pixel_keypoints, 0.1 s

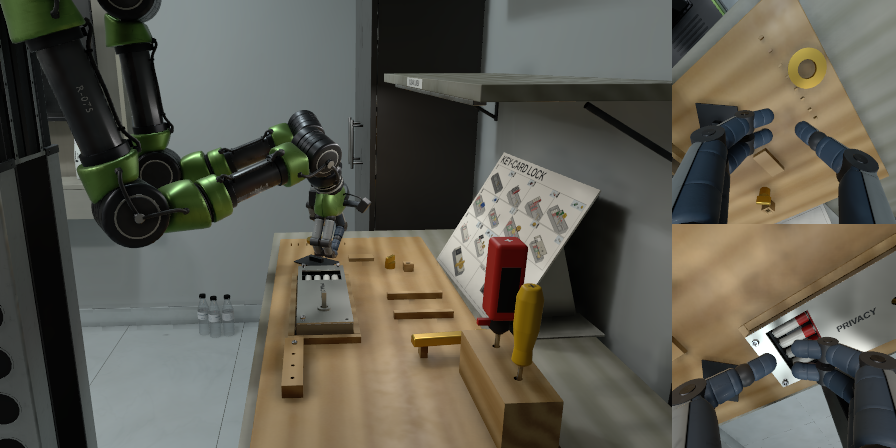R -9 63 1175, 1 96 28, -37 26 -89, 13, tips 0 -15 129, 12 15 131, -12 14 130. L -24 -15 1424, 0 96 27, 61 -22 76, 21, tips 0 20 145, 12 -19 146, -12 -19 146. Base. Camera 465, 0 -96 -27

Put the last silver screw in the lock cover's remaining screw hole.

R486468440489553442481562435t500500501i500500500m500501501 L489419499494487498485491502t500500500i500500500m500500500 B500500500
